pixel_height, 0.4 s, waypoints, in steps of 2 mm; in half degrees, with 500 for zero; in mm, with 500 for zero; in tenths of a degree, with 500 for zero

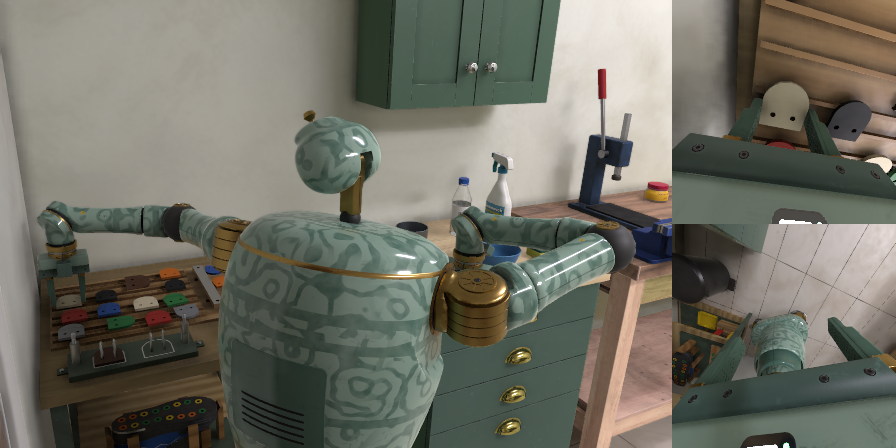R 307 628 1210, 0 100 0, 87 0 -49, 110. L -653 675 1327, -1 100 0, 91 1 42, 56. Base. Camera 1564, 1 33 94, 100 -2 0

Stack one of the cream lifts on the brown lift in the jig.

R462311468500500500500 L068285469499499499495 B500500500
